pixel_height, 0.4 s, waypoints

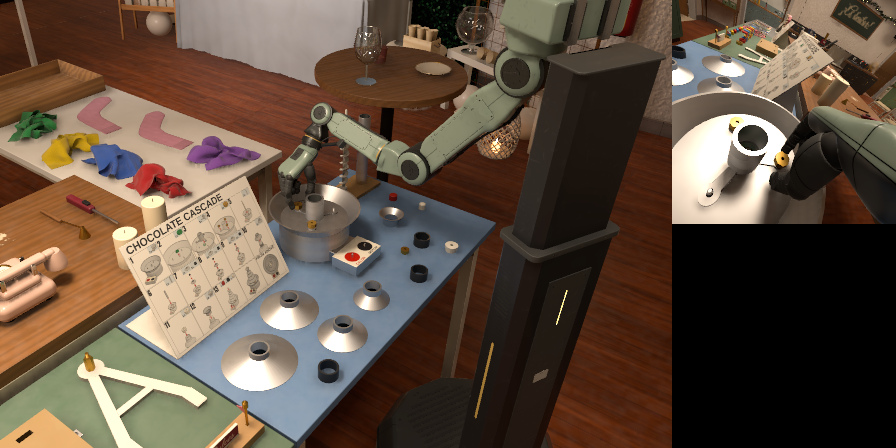R -80 991 1576, 9 99 -14, -81 -1 -58, 19, tips 20 31 149, 19 85 151, 8 53 90, -13 48 79. Base. Camera 1113, 2 56 83, 100 -3 0

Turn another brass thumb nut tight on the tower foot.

R294198122501504499495t500500500i501489498m500500500r500500500 B500500500
